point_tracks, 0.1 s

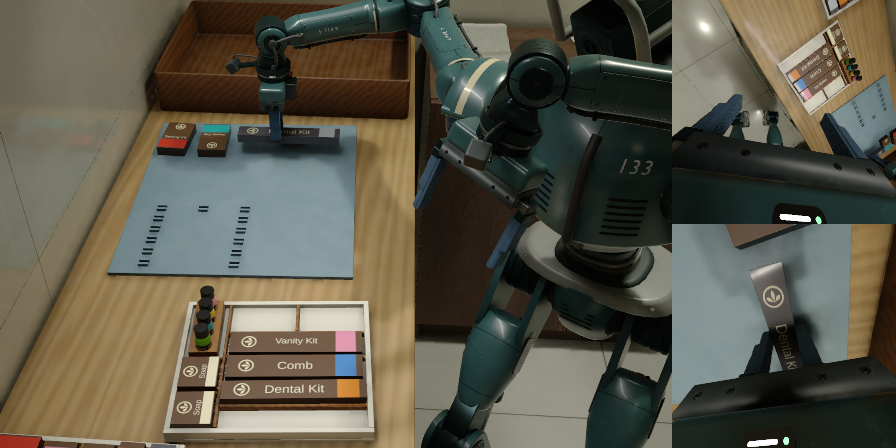R -122 -198 1689, 1 78 62, 6 -62 78, 33. L 147 4 971, -31 78 54, -66 -59 47, 110. Base. Camera 956, 0 -78 -62
0: (272.7, 75.8, 1.614)
1: (274.5, 134.5, 1.668)
2: (277.4, 120.9, 1.709)
10: (500.8, 142.4, 0.906)
11: (419.6, 195.4, 1.001)
12: (499.4, 259.8, 0.940)
base: (0.000, 0.000, 0.000)

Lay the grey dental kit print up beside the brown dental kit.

0: (272.1, 71.3, 1.585)
1: (274.1, 130.9, 1.639)
2: (276.7, 117.8, 1.679)
10: (501.0, 142.5, 0.906)
11: (419.8, 195.5, 1.001)
12: (499.6, 259.9, 0.940)
